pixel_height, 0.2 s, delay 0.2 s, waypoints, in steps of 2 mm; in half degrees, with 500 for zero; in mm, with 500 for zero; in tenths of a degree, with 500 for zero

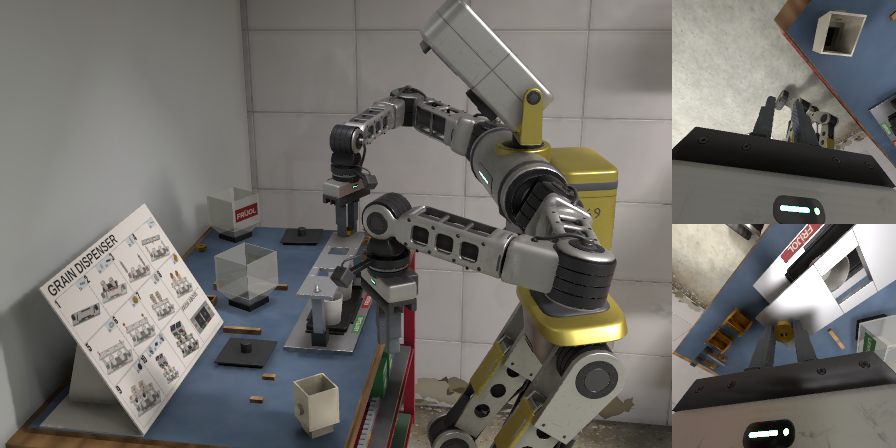R 6 695 1833, -1 100 1, -65 0 -76, 25. L 64 652 1220, 0 100 0, -34 0 94, 24. Base. Camera 1628, -1 35 94, 100 3 0

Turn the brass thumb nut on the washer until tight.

R346221475500502500511 L387340488 B500500500
